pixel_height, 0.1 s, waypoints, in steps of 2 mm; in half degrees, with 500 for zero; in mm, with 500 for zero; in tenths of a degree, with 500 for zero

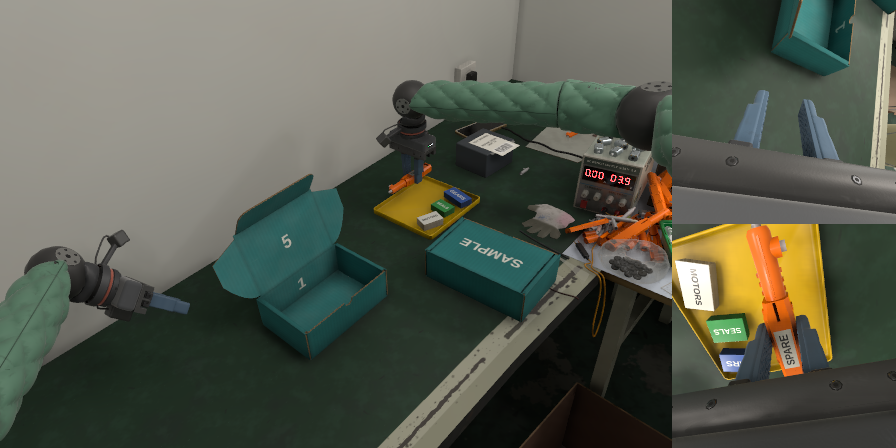R 123 721 1169, 0 100 0, -69 -1 73, 26. L -355 651 685, 65 70 30, 67 -34 -66, 32. Base. Camera 1557, -6 59 81, 99 10 0

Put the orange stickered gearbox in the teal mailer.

R404185430500500500497 L176304453500500501500 B500500500
